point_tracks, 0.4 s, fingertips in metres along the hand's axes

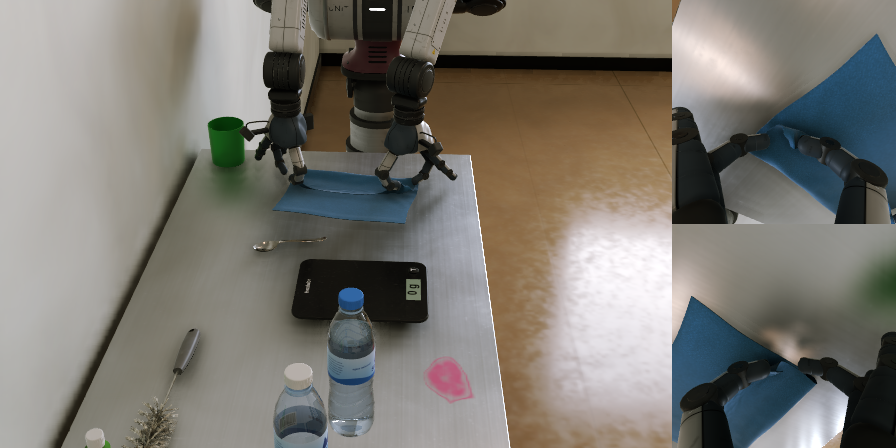R -98 -95 1795, 1 86 51, -46 -45 76, 28, tips 0 -23 129, 23 102 129, 0 22 131, -23 98 133. L 142 -76 1761, 1 86 51, -87 26 -43, 28, tips 0 24 129, 23 -100 132, 0 -22 130, -23 -102 130. Camera 1748, -1 -86 -51
0: (285.4, 123.5, 1.733)
1: (292.5, 181.6, 1.776)
2: (282.7, 172.1, 1.813)
3 thumb: (0.000, -0.023, 0.129)
4 index: (0.023, 0.102, 0.129)
5 middle: (0.000, 0.022, 0.131)
6 ring: (-0.023, 0.098, 0.133)
10: (407.2, 131.1, 1.700)
11: (395.1, 188.3, 1.750)
12: (414.9, 182.6, 1.771)
13 thumb: (0.000, 0.024, 0.129)
14 index: (0.023, -0.100, 0.132)
15 middle: (0.000, -0.022, 0.130)
16 ring: (-0.023, -0.102, 0.130)

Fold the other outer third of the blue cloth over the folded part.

0: (284.9, 117.7, 1.726)
1: (292.3, 176.2, 1.769)
2: (282.0, 166.7, 1.806)
3 thumb: (0.000, -0.024, 0.129)
4 index: (0.023, 0.103, 0.129)
6 ring: (-0.023, 0.103, 0.128)
10: (407.3, 125.9, 1.693)
11: (395.0, 183.4, 1.744)
12: (415.0, 177.8, 1.764)
14 index: (0.023, -0.103, 0.129)
15 middle: (0.000, -0.023, 0.130)
16 ring: (-0.023, -0.102, 0.129)
